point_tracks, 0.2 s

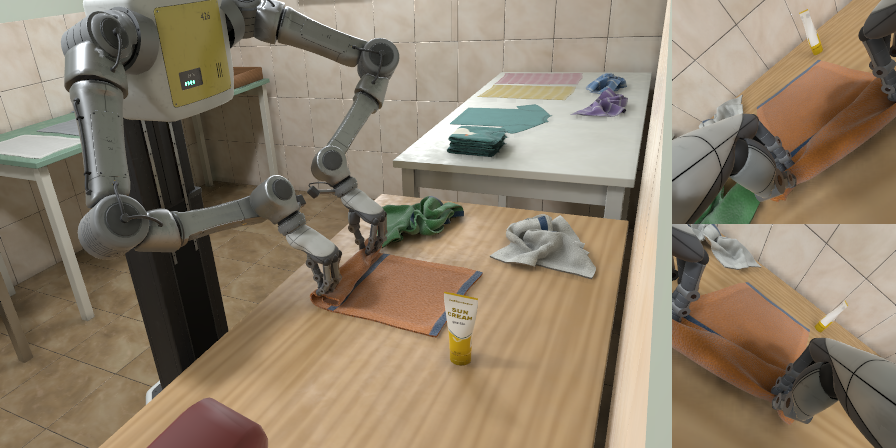R -23 138 1271, 6 90 43, 85 19 -50, 0, tips 17 39 134, 25 52 135, 8 56 136, -11 52 131. L 79 60 1418, 6 90 43, -85 -18 49, 3, tips 16 -37 134, 24 -56 135, 7 -57 135, -12 -52 131. Base. Camera 686, -9 -91 -42
0: (321.0, 236.8, 1.219)
1: (320.9, 283.1, 1.276)
2: (328.4, 285.3, 1.266)
3: (0.017, 0.039, 0.134)
4: (0.025, 0.052, 0.135)
5: (0.008, 0.056, 0.136)
6: (-0.011, 0.052, 0.131)
10: (364.7, 203.0, 1.366)
11: (362.5, 245.8, 1.424)
12: (370.6, 247.7, 1.413)
13: (0.016, -0.037, 0.134)
14: (0.024, -0.056, 0.135)
15: (0.007, -0.057, 0.135)
16: (-0.012, -0.052, 0.131)
base: (0.000, 0.000, 0.000)

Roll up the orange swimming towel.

0: (331.2, 237.2, 1.205)
1: (323.7, 280.9, 1.271)
2: (331.2, 284.1, 1.262)
3: (0.023, 0.082, 0.111)
4: (0.018, 0.028, 0.122)
5: (0.005, 0.040, 0.127)
10: (374.5, 203.2, 1.351)
11: (366.0, 243.9, 1.417)
12: (373.0, 246.7, 1.408)
13: (0.022, -0.081, 0.111)
14: (0.019, -0.031, 0.122)
15: (0.006, -0.044, 0.128)
16: (-0.011, -0.046, 0.128)
